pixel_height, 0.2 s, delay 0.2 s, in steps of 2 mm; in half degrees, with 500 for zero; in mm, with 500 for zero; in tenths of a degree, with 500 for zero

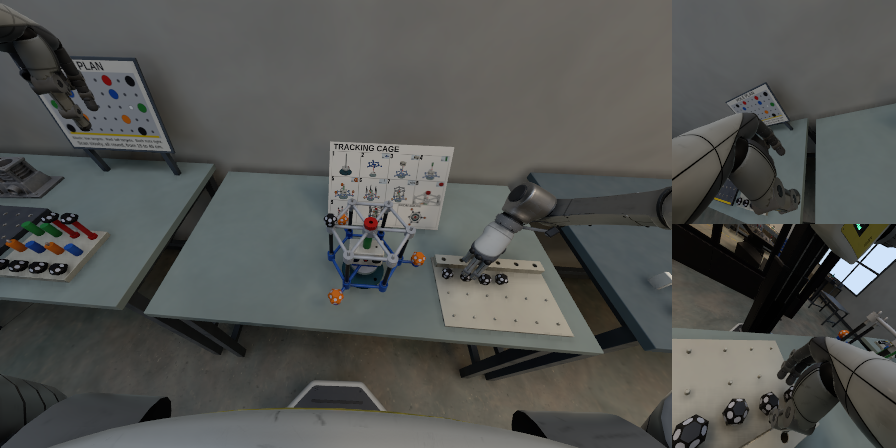R 419 626 350, 0 100 -1, -78 -1 -63, 44, tips 14 21 134, 26 80 135, 7 81 135, -11 43 71. L -403 174 383, 0 100 0, 47 0 -89, 35, tips 13 -16 134, 16 -87 136, 7 -47 80, -11 -43 71. Base. Camera 1486, 0 77 64, 100 0 0

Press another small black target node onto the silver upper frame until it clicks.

R474268428501500500501t500500500i499501501m501500500r499500499 L085110656500500500501t500500500i500500500m500500500r500500500 B500500500
